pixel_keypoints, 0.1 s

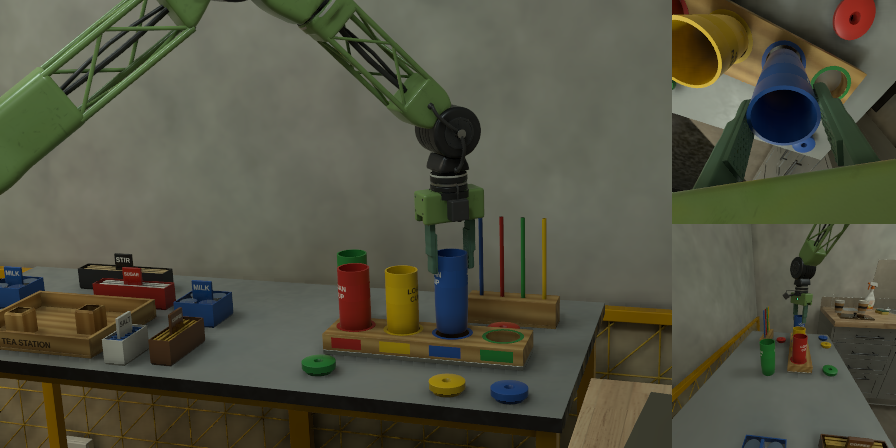R 200 76 1796, 5 97 24, 94 -13 31, 57. Base. Camera 675, -5 -97 -24

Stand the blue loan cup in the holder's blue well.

R611474502595578502632570501 B500500500
